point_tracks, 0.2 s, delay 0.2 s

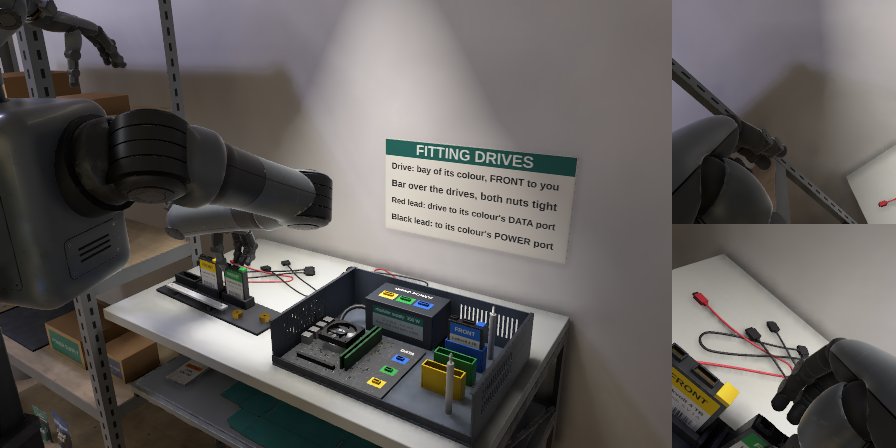R -250 90 1316, 3 94 33, 57 -29 77, 30, tips 17 23 123, 26 70 124, 6 69 125, -15 69 121. L -499 -318 1142, 11 82 56, -47 54 -70, 96, tips 17 13 122, 29 -106 123, 6 -107 125, -18 -107 121. Base. Camera 636, -3 -94 -34
0: (226.0, 213.2, 1.276)
1: (223.3, 264.3, 1.297)
2: (238.1, 257.2, 1.335)
3: (0.017, 0.023, 0.123)
4: (0.026, 0.070, 0.124)
5: (0.006, 0.069, 0.125)
6: (-0.015, 0.069, 0.121)
10: (73.6, 10.0, 1.075)
11: (72.8, 79.9, 1.102)
12: (116.3, 60.7, 1.183)
13: (0.017, 0.013, 0.122)
14: (0.029, -0.106, 0.123)
15: (0.006, -0.107, 0.125)
16: (-0.018, -0.107, 0.121)
base: (0.000, 0.000, 0.000)

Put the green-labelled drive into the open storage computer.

0: (226.0, 221.5, 1.281)
1: (225.0, 271.4, 1.307)
2: (236.4, 265.7, 1.337)
3: (0.017, 0.027, 0.123)
4: (0.025, 0.063, 0.124)
5: (0.006, 0.060, 0.125)
6: (-0.013, 0.059, 0.121)
10: (73.7, 10.0, 1.075)
11: (72.9, 79.8, 1.102)
12: (116.3, 60.7, 1.183)
